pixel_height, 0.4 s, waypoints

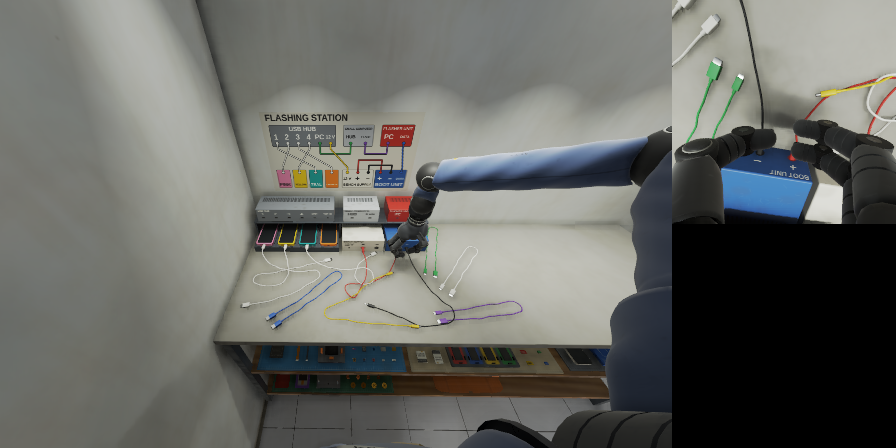R 281 686 628, -1 100 7, -99 0 -13, 18, tips 0 -21 159, 15 20 160, -15 20 160. Base. Camera 759, 0 64 76, 100 1 0

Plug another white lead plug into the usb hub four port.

R378251077497540504510t500495500i500504500m500504500 B500500499
